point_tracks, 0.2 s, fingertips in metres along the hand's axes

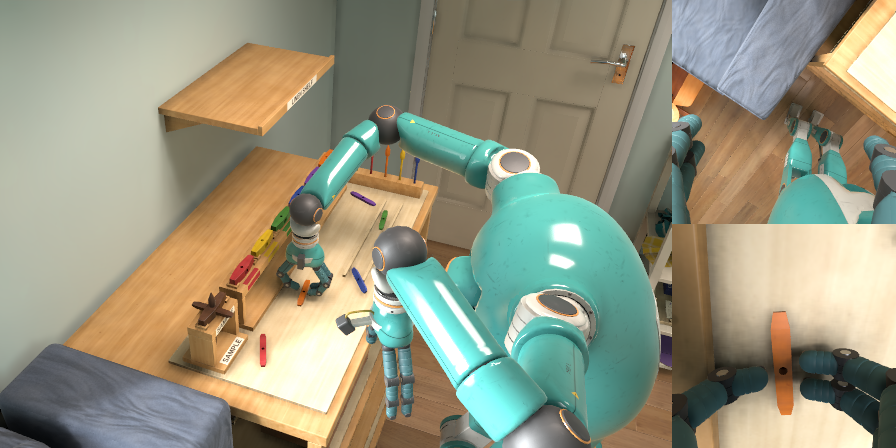R -76 160 1557, -4 81 58, 98 15 -14, 22, tips 0 -20 130, 12 19 130, -12 19 131. L 76 227 1008, -4 81 59, -23 -58 78, 126, tips 0 75 145, 12 -74 147, -12 -74 147. Base. Camera 1063, 4 -81 -59
0: (304.1, 250.0, 1.487)
1: (294.8, 288.0, 1.560)
2: (311.8, 291.0, 1.554)
3 thumb: (0.000, -0.020, 0.130)
4 index: (0.012, 0.019, 0.130)
5 middle: (-0.012, 0.019, 0.131)
10: (391.0, 313.3, 0.937)
11: (370.9, 335.7, 1.065)
12: (398.4, 407.0, 0.951)
13 thumb: (0.000, 0.075, 0.145)
14 index: (0.012, -0.074, 0.147)
15 middle: (-0.012, -0.074, 0.147)
base: (0.000, 0.000, 0.000)

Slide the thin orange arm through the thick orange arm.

0: (303.8, 253.9, 1.494)
1: (296.2, 291.8, 1.566)
2: (309.6, 294.2, 1.561)
3 thumb: (0.000, -0.015, 0.130)
4 index: (0.012, 0.014, 0.130)
5 middle: (-0.012, 0.014, 0.131)
10: (391.0, 313.3, 0.937)
11: (370.9, 335.7, 1.064)
12: (398.4, 407.0, 0.950)
